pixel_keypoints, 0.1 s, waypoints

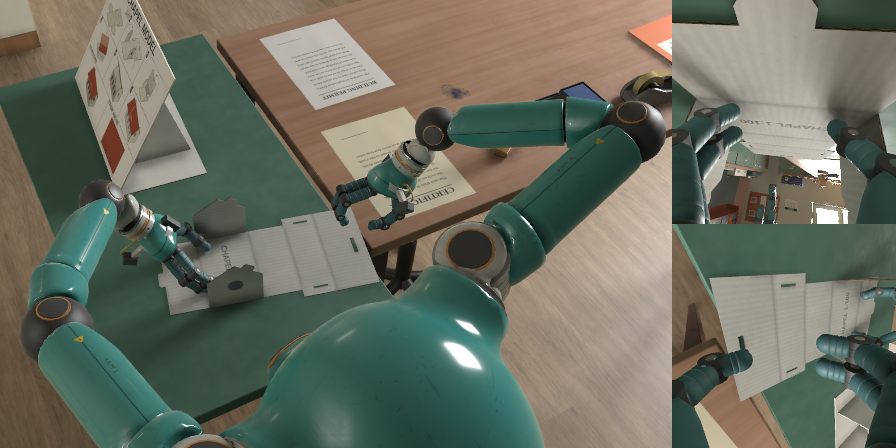R 35 -1 1402, -55 66 51, -79 -22 -57, 52, tips 0 -35 132, 12 34 133, -12 34 133. L -236 73 1426, 62 47 63, -20 -68 70, 78, tips 0 49 145, 12 -47 147, -12 -47 147. Base. Camera 1993, 5 -67 -75

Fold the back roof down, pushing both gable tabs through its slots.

R565457531543528531511516530t500499500i500500500m500500500 L321518504368534505373595502t500502500i500501501m500500500 B500500500
